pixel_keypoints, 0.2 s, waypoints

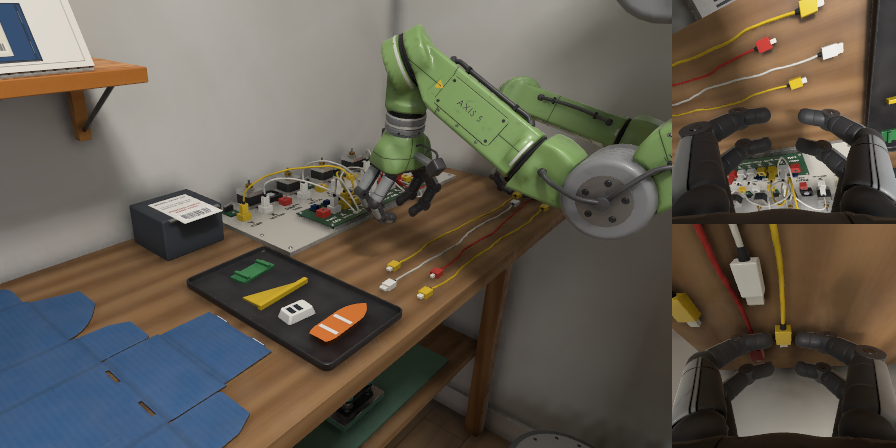R 434 -76 1186, 27 71 65, -73 -29 62, 22, tips 18 -19 130, 18 19 130, -18 19 130, -18 -19 131. L 98 -17 842, -3 83 56, -87 25 -42, 26, tips 19 21 131, 18 -21 131, -18 -21 130, -18 21 131. Base. Camera 416, 1 -91 -41

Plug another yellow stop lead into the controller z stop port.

R682390501690454503676449499t500503500i500495500m500496500r500505500 L564385502545490499570478502t500500500i500500500m500500500r500500500 B500500500
